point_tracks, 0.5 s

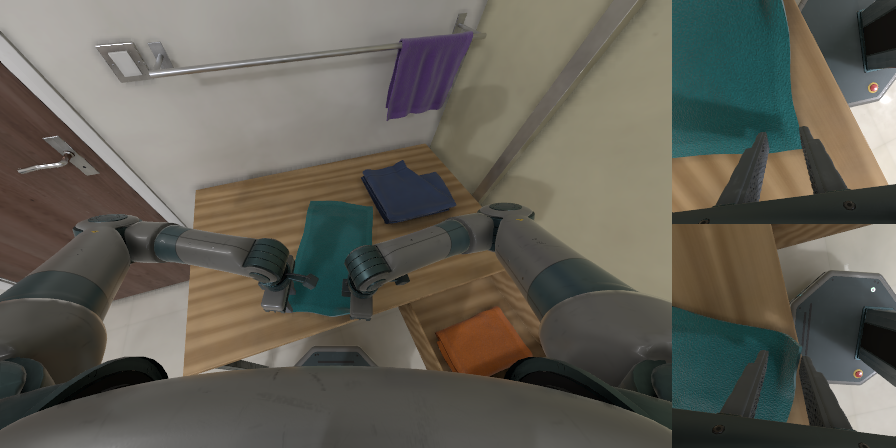R 59 235 640, 0 58 81, -8 81 -58, 40. L -134 222 651, 0 58 81, -8 81 -58, 40. Base. Head 0 54. Camera 1483, 0 -58 -82
0: (359.4, 291.0, 0.543)
1: (355.8, 294.7, 0.658)
2: (355.1, 316.3, 0.623)
10: (280.5, 284.5, 0.553)
11: (286.6, 310.1, 0.633)
12: (290.8, 289.3, 0.668)
base: (0.000, 0.000, 0.000)
head: (0.001, 0.951)

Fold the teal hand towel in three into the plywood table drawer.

0: (361.0, 273.3, 0.540)
1: (357.2, 278.2, 0.658)
2: (356.5, 303.9, 0.615)
10: (282.0, 266.2, 0.550)
11: (287.0, 297.6, 0.624)
12: (292.3, 272.6, 0.669)
head: (0.001, 0.950)
